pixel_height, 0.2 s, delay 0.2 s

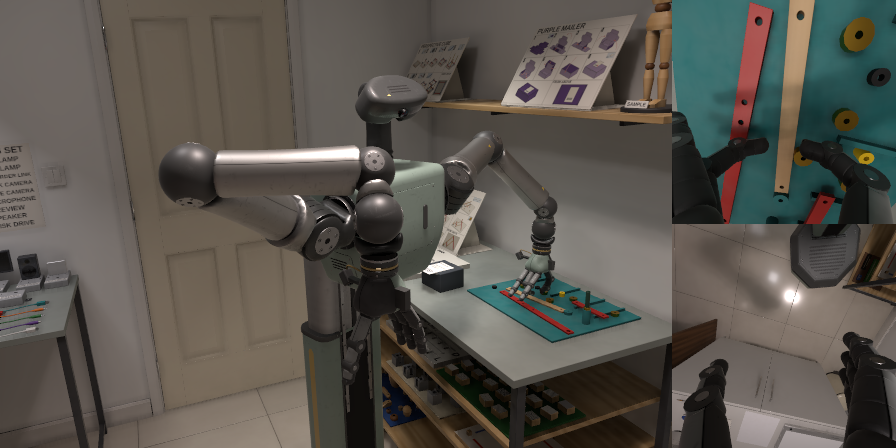R 51 449 790, 0 100 0, 74 1 67, 126, tips 0 -75 145, 23 74 147, 0 74 147, -23 74 147. L 645 764 1711, -6 100 -3, 87 7 49, 31, tips 0 25 129, 23 -102 129, 0 -23 130, -23 -103 129. Base. Camera 800, -1 27 96, 100 5 0

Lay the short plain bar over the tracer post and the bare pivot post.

R381355351 L536300010500500500501t500500500i500500500m500500500r500500500 B500500500
